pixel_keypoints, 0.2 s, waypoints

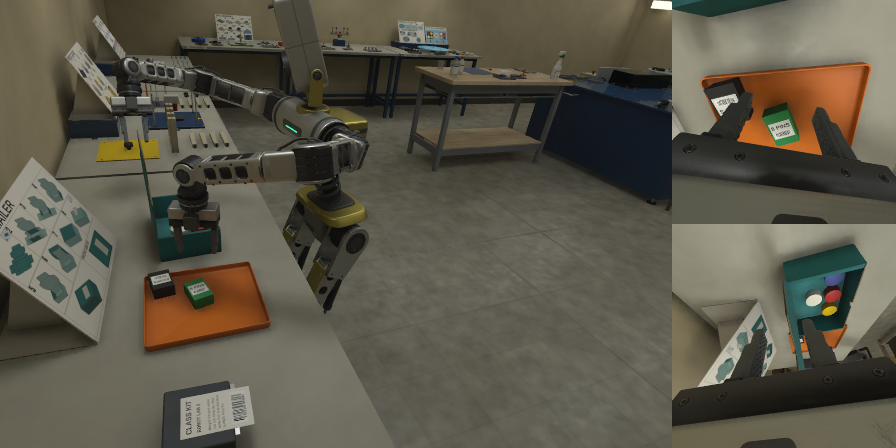R -607 -260 1264, 12 99 5, 90 -13 42, 44. L -349 59 1048, -9 86 50, 99 5 10, 73. Base. Camera 708, 9 -86 -50

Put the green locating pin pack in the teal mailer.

L357487467380547480341554457 B500500500
